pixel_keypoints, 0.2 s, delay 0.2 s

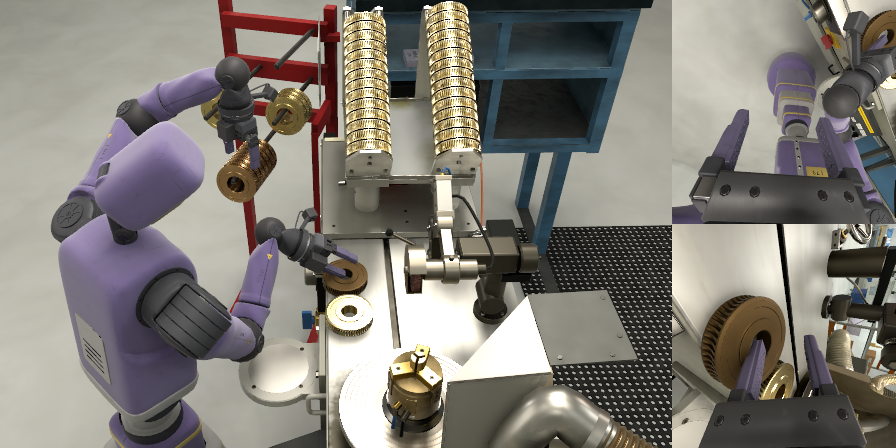R 20 87 1409, 85 39 35, 52 -66 -55, 39. L -189 -139 1348, 1 76 65, 72 45 -53, 68. Camera 1027, -1 -76 -65

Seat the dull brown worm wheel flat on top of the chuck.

R445525497487571498504542496 L400317500420409500392383500
